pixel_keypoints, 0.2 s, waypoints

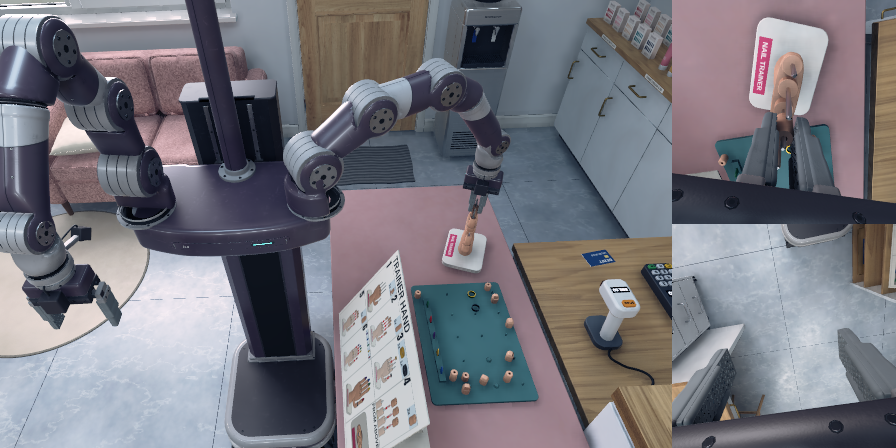R -452 170 834, 3 71 70, 100 -5 1, 94. L 398 -49 1311, 1 72 70, 94 22 -25, 16. Base. Camera 1105, -3 -71 -70

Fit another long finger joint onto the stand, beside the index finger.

R221576500 L646431509640480511634478508 B500500500
